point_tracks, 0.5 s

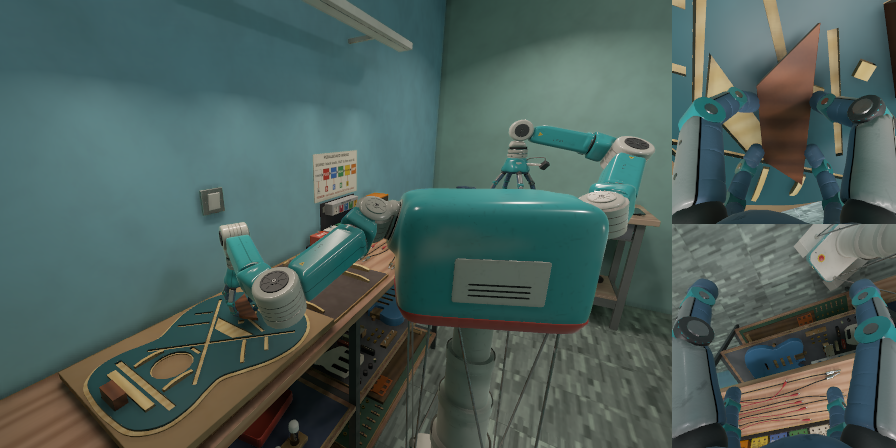R 613 -103 1076, 1 96 28, -99 -3 14, 126, tips 0 -73 123, 72 0 123, 0 72 123, -72 0 123. L -268 237 894, 3 96 29, 27 -28 92, 59, tips 0 37 123, 35 0 123, 0 -35 123, -36 0 123. Base. Camera 556, -2 -96 -28
0: (515.7, 158.4, 1.043)
1: (533.2, 193.7, 1.066)
2: (488.4, 193.2, 1.087)
3: (0.000, -0.073, 0.123)
4: (0.072, 0.000, 0.123)
5: (0.000, 0.072, 0.123)
6: (-0.072, 0.000, 0.123)
10: (237.6, 266.8, 0.859)
11: (249.6, 297.9, 0.930)
12: (234.8, 312.2, 0.857)
13: (0.000, 0.037, 0.123)
14: (0.035, 0.000, 0.123)
15: (0.000, -0.035, 0.123)
16: (-0.036, 0.000, 0.123)
base: (0.000, 0.000, 0.000)

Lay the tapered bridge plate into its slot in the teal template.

0: (515.6, 158.3, 1.044)
1: (533.2, 193.6, 1.066)
2: (488.4, 193.1, 1.087)
10: (222.2, 280.2, 0.820)
11: (229.4, 312.9, 0.884)
12: (225.9, 326.2, 0.824)
13: (0.000, 0.032, 0.122)
14: (0.029, 0.000, 0.122)
15: (0.000, -0.030, 0.122)
16: (-0.030, 0.000, 0.122)
